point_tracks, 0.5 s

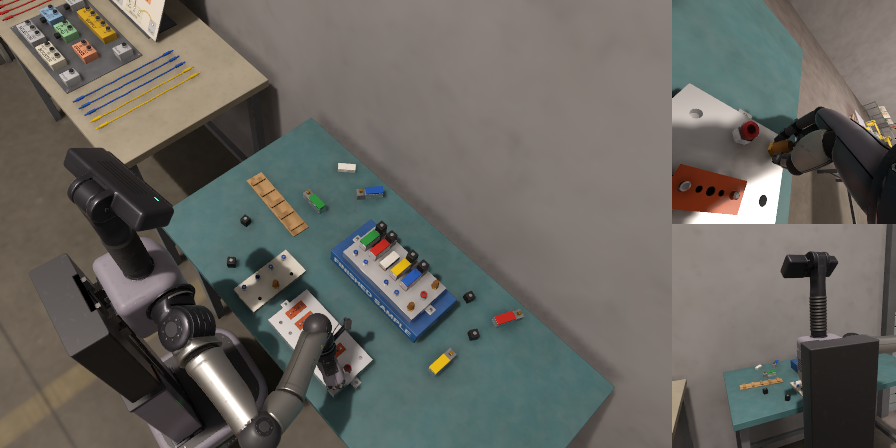R -2 417 1415, -3 50 86, 38 80 -46, 2, tips 4 28 103, 15 50 105, 6 37 54, -9 34 50. Base. Camera 2323, 4 -51 -86
0: (335.6, 367.1, 1.311)
1: (332.5, 375.4, 1.420)
2: (335.7, 383.2, 1.409)
3: (0.004, 0.028, 0.103)
4: (0.015, 0.050, 0.105)
5: (0.006, 0.037, 0.054)
6: (-0.009, 0.034, 0.050)
base: (0.000, 0.000, 0.000)

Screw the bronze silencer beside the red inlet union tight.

0: (335.1, 367.2, 1.312)
1: (332.8, 375.9, 1.420)
2: (334.0, 383.4, 1.410)
3: (0.023, 0.062, 0.086)
4: (0.020, 0.022, 0.088)
5: (0.006, 0.037, 0.053)
6: (-0.009, 0.035, 0.048)
